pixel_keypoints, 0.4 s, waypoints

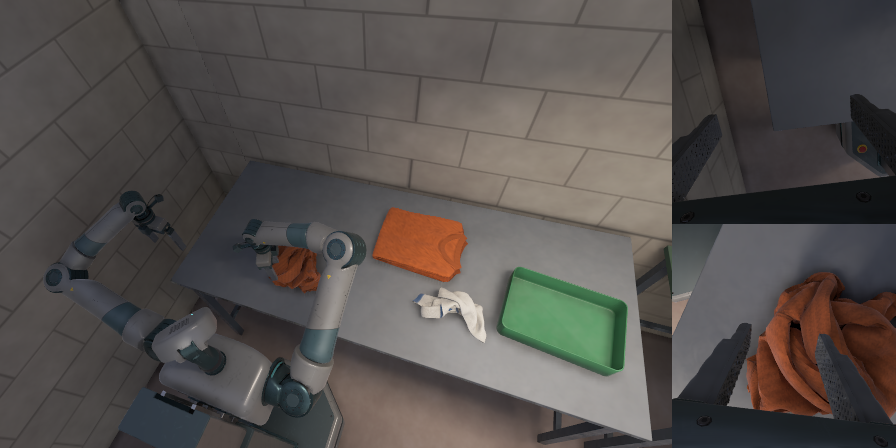R -238 175 1384, 10 57 81, -5 -81 58, 64. L -684 76 1457, 10 58 81, 94 22 -27, 128. Base. Camera 1342, -10 -57 -81

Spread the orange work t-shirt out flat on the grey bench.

R436559552443594549444567547 L318501500348533500319520500 B500500500
